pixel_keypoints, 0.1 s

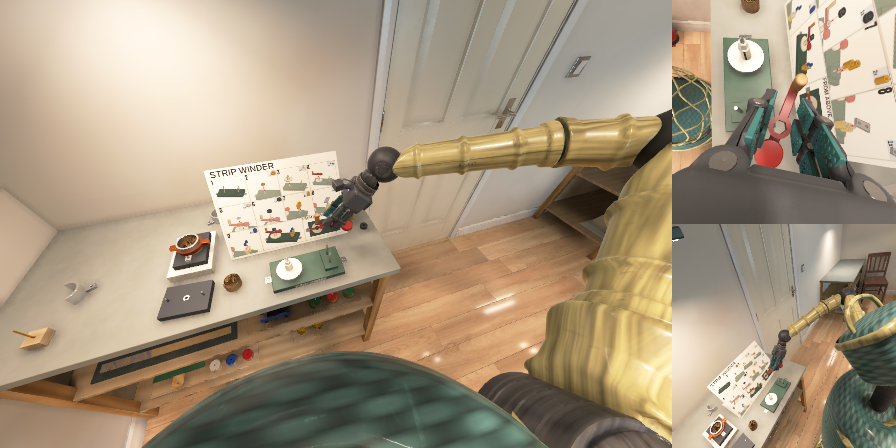R -11 -16 692, -57 57 59, 3 -71 71, 30. Base. Camera 635, 0 -70 -71

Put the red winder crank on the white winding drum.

R503463483480510480480496468 B500500500
